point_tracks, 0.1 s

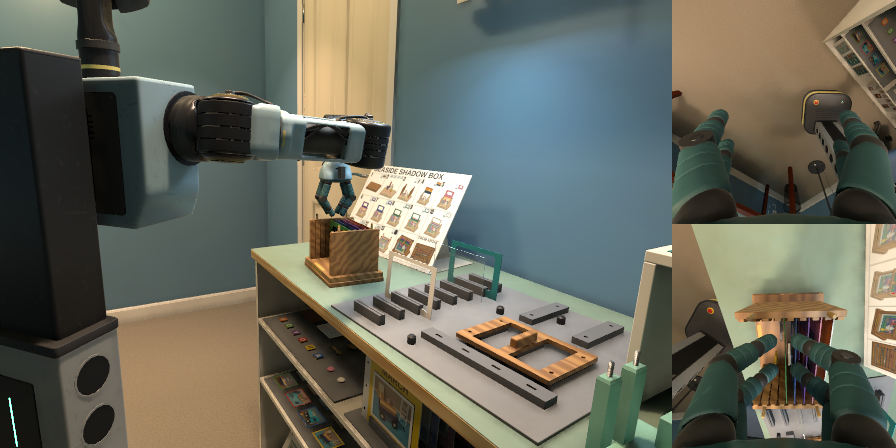R -3 -38 1176, -2 98 22, 93 -6 36, 13, tips 19 -15 131, 19 15 131, -19 15 131, -19 -15 131. L -686 -204 1208, -2 98 21, 94 9 -33, 112, tips 19 66 131, 19 -66 131, -19 -66 131, -19 66 131. Base. Camera 1203, 2 -98 -21
0: (334.7, 165.1, 1.150)
1: (328.1, 209.5, 1.170)
2: (339.4, 208.9, 1.182)
3: (0.019, -0.015, 0.131)
4: (0.019, 0.015, 0.131)
5: (-0.019, 0.015, 0.131)
6: (-0.019, -0.015, 0.131)
10: (86.4, 106.1, 1.183)
11: (109.0, 151.1, 1.186)
12: (73.6, 149.6, 1.230)
13: (0.019, 0.066, 0.131)
14: (0.019, -0.066, 0.131)
15: (-0.019, -0.066, 0.131)
16: (-0.019, 0.066, 0.131)
base: (0.000, 0.000, 0.000)

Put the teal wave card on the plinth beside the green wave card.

0: (335.0, 163.5, 1.150)
1: (328.3, 208.0, 1.169)
2: (339.7, 207.4, 1.181)
5: (-0.019, 0.016, 0.131)
6: (-0.019, -0.016, 0.131)
10: (86.5, 106.2, 1.183)
11: (109.0, 151.1, 1.187)
12: (73.7, 149.6, 1.230)
